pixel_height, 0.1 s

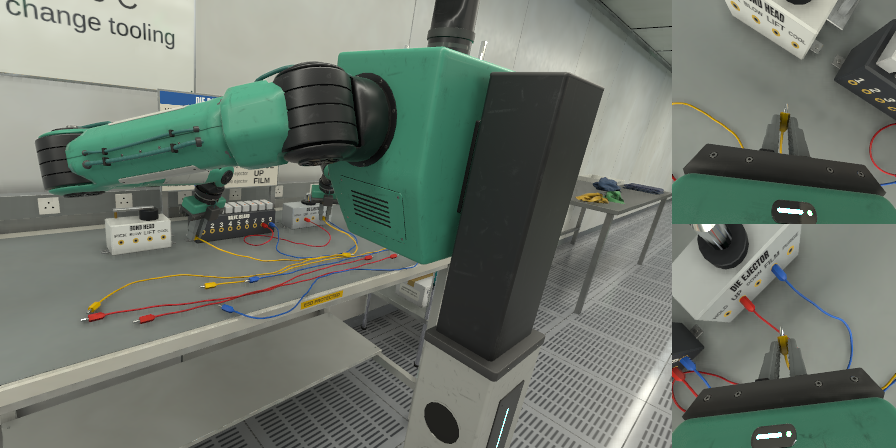R -2 378 1307, -4 94 34, 99 -1 13, 13. L -355 377 989, -31 94 16, 48 0 88, 13. Base. Camera 457, 3 29 96, 99 -11 0

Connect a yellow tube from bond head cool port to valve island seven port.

R307216080500485500487 L182232079501510501487 B500500500
